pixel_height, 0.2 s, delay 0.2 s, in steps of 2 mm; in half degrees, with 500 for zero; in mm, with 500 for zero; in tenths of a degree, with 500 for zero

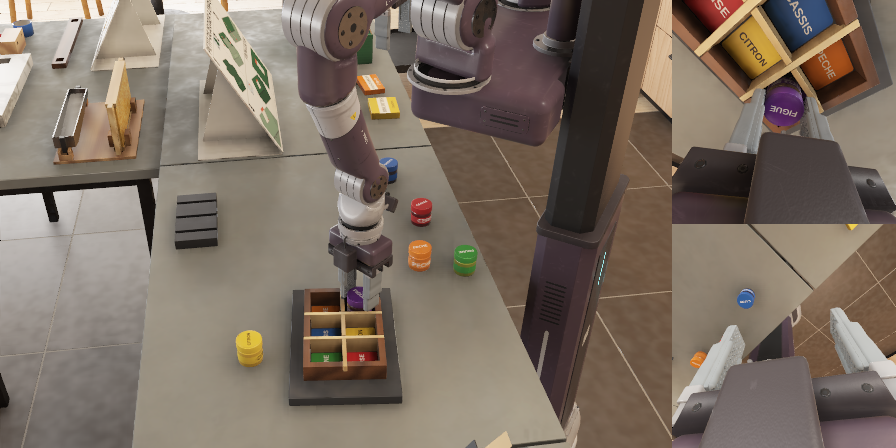R 114 625 1555, 0 100 0, 49 0 87, 94. L 30 843 985, -1 100 0, -72 0 69, 40. Base. Camera 1707, -1 58 82, 100 1 0

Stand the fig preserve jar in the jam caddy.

R393034541500500500500 L358295431500500500512 B500500500
